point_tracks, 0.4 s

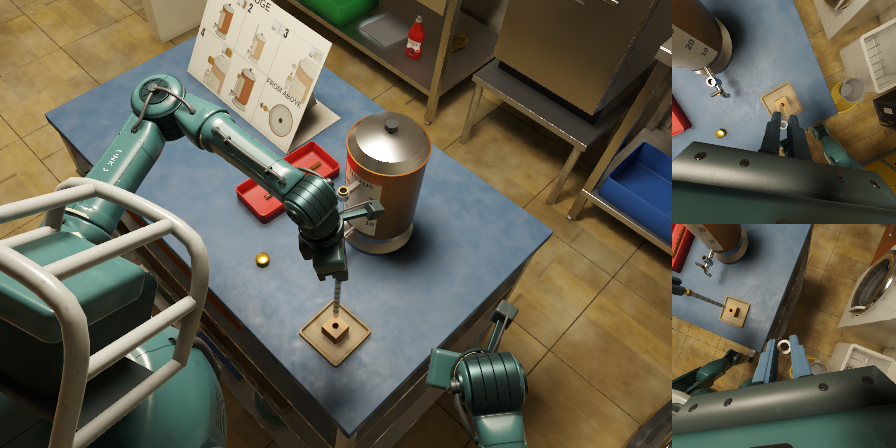R 180 209 837, 6 18 98, 98 19 -10, 17. L 8 80 1012, 21 54 82, 9 82 -56, 11. Base. Camera 1120, 3 -57 -82
0: (475.6, 376.1, 0.719)
1: (448.1, 367.0, 0.839)
2: (474.2, 372.5, 0.835)
10: (323.9, 233.0, 0.914)
11: (340.6, 277.2, 1.003)
12: (339.0, 261.8, 1.021)
base: (0.000, 0.000, 0.000)

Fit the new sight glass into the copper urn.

0: (452.3, 332.7, 0.764)
1: (434.9, 330.3, 0.883)
2: (455.5, 336.6, 0.878)
10: (326.8, 170.6, 0.878)
11: (344.0, 220.5, 0.969)
12: (340.8, 207.0, 0.985)
